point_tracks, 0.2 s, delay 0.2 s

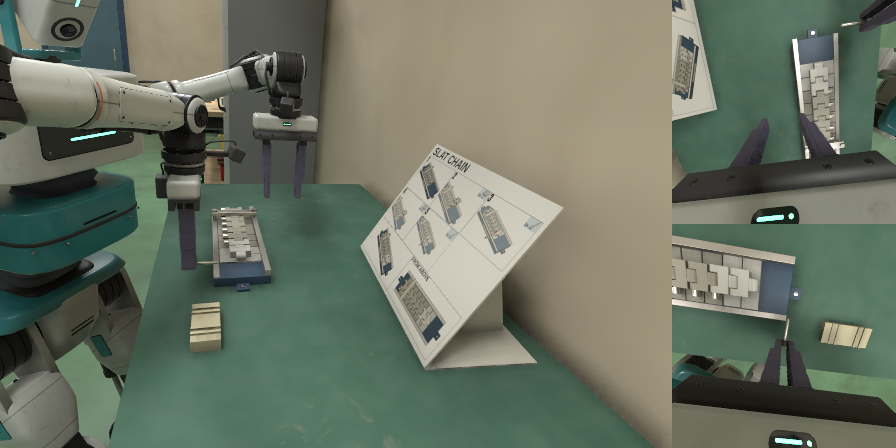R -265 66 726, -9 93 36, 28 38 -88, 10. L -120 -72 894, -9 93 37, -96 2 -29, 56. Base. Camera 418, 9 -92 -37
0: (185.3, 196.1, 0.682)
1: (188.4, 255.6, 0.739)
2: (187.6, 263.2, 0.712)
10: (283.6, 136.7, 0.850)
11: (263.9, 190.8, 0.883)
12: (298.1, 190.9, 0.906)
base: (0.000, 0.000, 0.000)

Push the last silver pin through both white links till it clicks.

0: (190.0, 183.4, 0.759)
1: (192.6, 238.9, 0.812)
2: (192.2, 243.2, 0.794)
10: (291.4, 131.4, 0.866)
11: (272.0, 184.8, 0.899)
12: (305.3, 184.9, 0.922)
